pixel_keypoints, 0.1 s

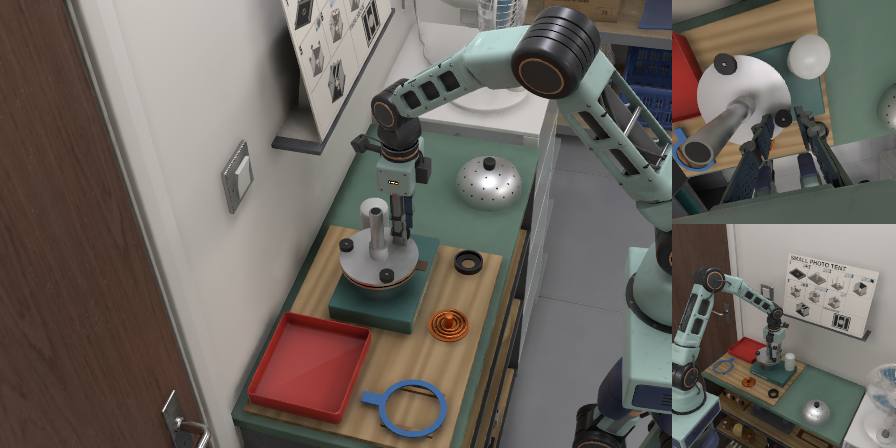R 123 5 1673, 8 71 70, 31 -69 66, 36. Base. Camera 2188, -8 -71 -70

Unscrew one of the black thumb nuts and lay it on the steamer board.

R564430500555514504576491497
